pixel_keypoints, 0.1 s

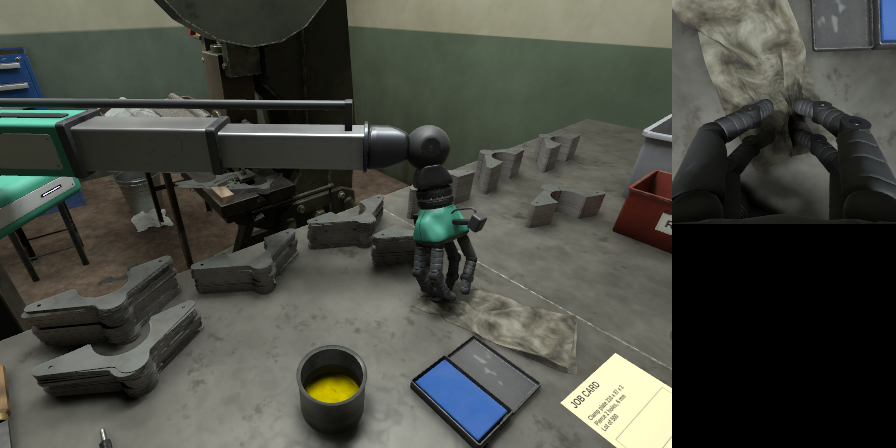R 198 113 653, 19 97 15, -82 25 -52, 19, tips 18 -18 147, 18 17 146, -18 18 146, -18 -18 146. Camera 1220, -1 -86 -52

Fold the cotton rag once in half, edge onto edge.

R602496500619588503603602498t500499500i500500500m500500500r500500500
